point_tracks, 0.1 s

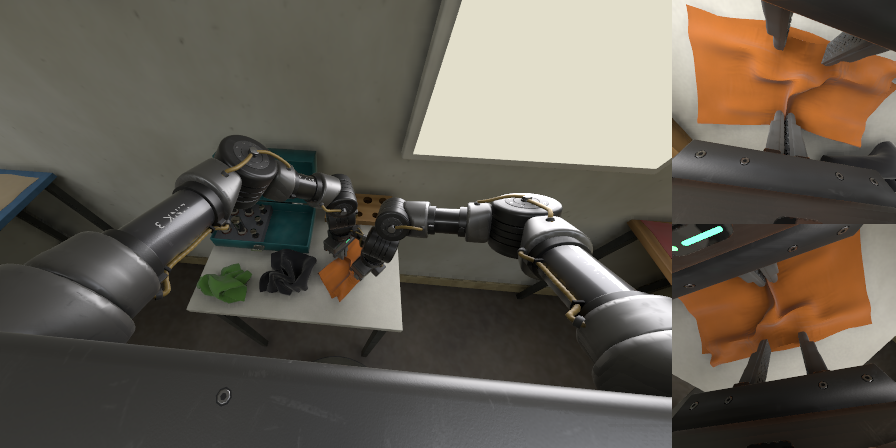R 85 148 775, -11 47 87, 72 -57 40, 40. L 22 102 817, 5 61 79, -68 60 -42, 3. Base. Head 5 55. Camera 742, 0 -57 -82
0: (370.8, 256.3, 0.670)
1: (355.2, 275.8, 0.763)
2: (368.1, 263.7, 0.787)
10: (340.2, 232.7, 0.723)
11: (339.2, 255.9, 0.812)
12: (343.8, 251.4, 0.822)
base: (0.000, 0.000, 0.000)
head: (0.086, 0.959)

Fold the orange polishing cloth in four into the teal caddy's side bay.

0: (372.7, 258.4, 0.670)
1: (356.2, 277.1, 0.763)
2: (368.6, 264.7, 0.788)
10: (340.3, 233.1, 0.724)
11: (339.5, 255.9, 0.815)
12: (343.5, 252.0, 0.823)
head: (0.087, 0.959)
